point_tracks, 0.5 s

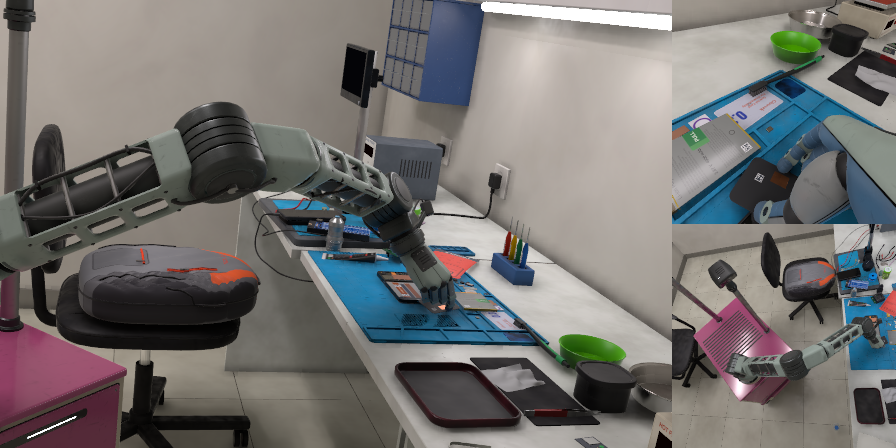R 193 139 1564, 20 76 61, 55 43 -72, 20, tips 13 17 105, 13 61 106, 6 37 56, -9 34 51, -18 34 46. Camera 521, 13 -96 -25
0: (430.8, 250.1, 1.490)
1: (432.8, 293.4, 1.578)
2: (446.7, 304.0, 1.549)
3: (0.013, 0.017, 0.105)
4: (0.013, 0.061, 0.106)
5: (0.006, 0.037, 0.056)
6: (-0.009, 0.034, 0.051)
7: (-0.018, 0.034, 0.046)

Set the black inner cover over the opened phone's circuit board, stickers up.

0: (431.5, 246.9, 1.489)
1: (436.0, 292.4, 1.571)
2: (444.7, 299.0, 1.553)
3: (0.012, 0.022, 0.104)
4: (0.013, 0.056, 0.105)
5: (0.006, 0.037, 0.057)
6: (-0.009, 0.034, 0.050)
7: (-0.018, 0.034, 0.045)
